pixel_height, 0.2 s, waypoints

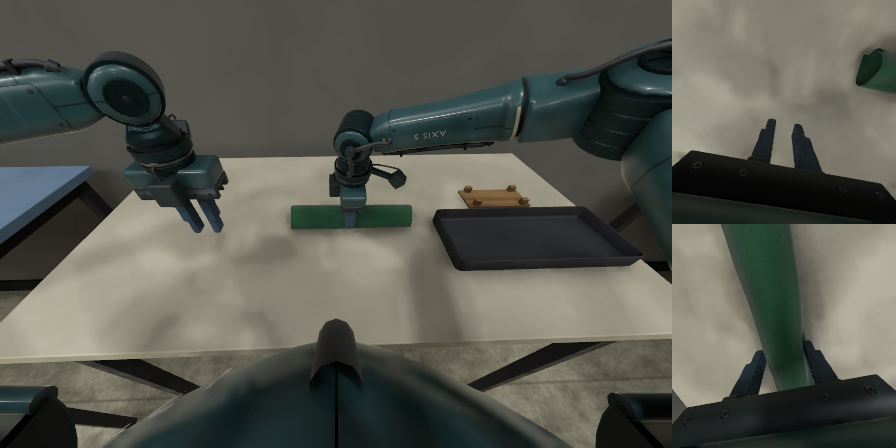R 31 357 393, 0 98 21, 1 21 -98, 53. L -225 277 277, 0 100 1, 100 0 3, 24. Base. Head 0 45. Camera 380, 0 71 71, 100 0 0

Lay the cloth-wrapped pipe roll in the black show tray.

R348212024500501500478 L206223103 B500500500
